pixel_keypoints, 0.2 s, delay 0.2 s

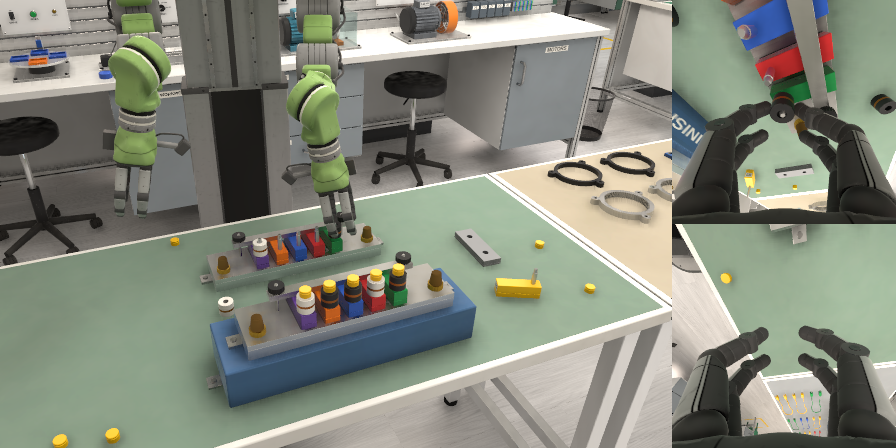R -368 -37 1045, -21 86 46, 21 50 -84, 33, tips 18 -24 147, 18 25 147, -18 25 147, -18 -25 147. L 14 -2 1143, 22 84 50, 1 -52 85, 23, tips 19 17 146, 18 -21 148, -18 -27 147, -18 27 147. Base. Camera 680, 0 -85 -52

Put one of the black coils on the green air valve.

R301377500299457502296480498t500500500i500500500m500500500r500500500 L492422503506496498506507509t500496499i500506498m500500500r500500500
